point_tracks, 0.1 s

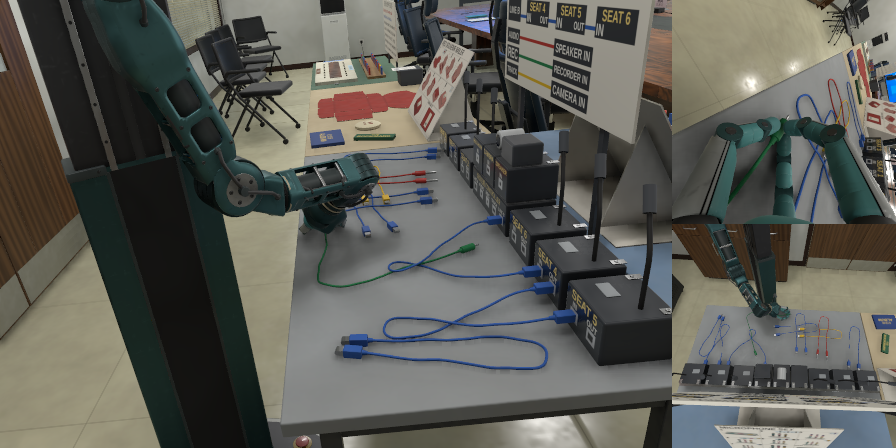R -37 -13 1189, -11 15 98, 75 -64 19, 9, tips 0 -14 152, 7 4 149, -13 8 152. Base. Camera 508, -10 -90 -43
0: (323.4, 207.8, 1.071)
1: (314.0, 221.3, 1.186)
2: (323.4, 213.4, 1.192)
3: (0.000, -0.014, 0.152)
4: (0.007, 0.004, 0.149)
5: (-0.013, 0.008, 0.152)
base: (0.000, 0.000, 0.000)

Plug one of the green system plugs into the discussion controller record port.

0: (323.1, 208.5, 1.069)
1: (315.4, 220.8, 1.185)
2: (322.0, 215.2, 1.189)
3: (0.000, -0.005, 0.147)
4: (0.001, 0.001, 0.145)
5: (-0.001, 0.000, 0.145)
